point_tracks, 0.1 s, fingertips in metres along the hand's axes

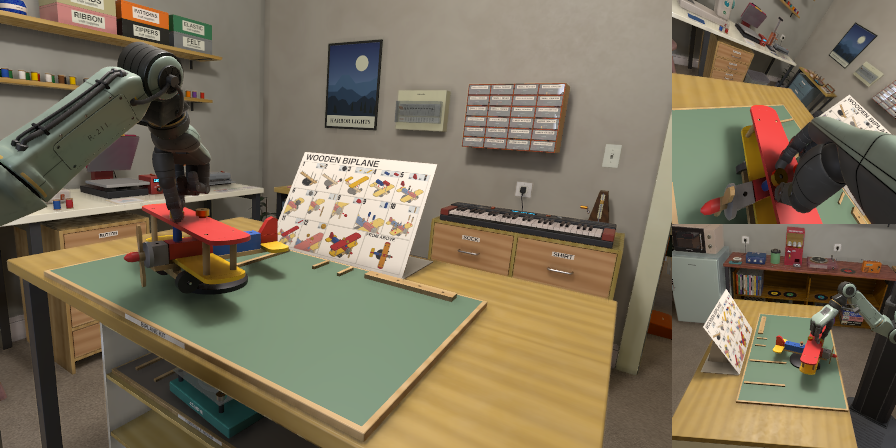R -295 -27 791, -5 97 22, 5 -22 97, 7, tips 12 38 149, 27 73 150, 9 53 85, -14 50 76. Base. Camera 332, 5 -97 -22
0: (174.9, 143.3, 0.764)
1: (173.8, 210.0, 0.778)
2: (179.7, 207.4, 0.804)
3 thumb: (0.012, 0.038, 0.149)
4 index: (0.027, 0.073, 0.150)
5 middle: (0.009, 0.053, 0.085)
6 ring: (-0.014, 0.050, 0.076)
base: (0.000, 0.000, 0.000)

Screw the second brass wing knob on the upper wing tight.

0: (174.7, 143.2, 0.764)
1: (174.4, 209.5, 0.781)
2: (178.9, 207.5, 0.801)
3 thumb: (0.022, 0.047, 0.146)
4 index: (0.023, 0.065, 0.147)
5 middle: (0.009, 0.053, 0.084)
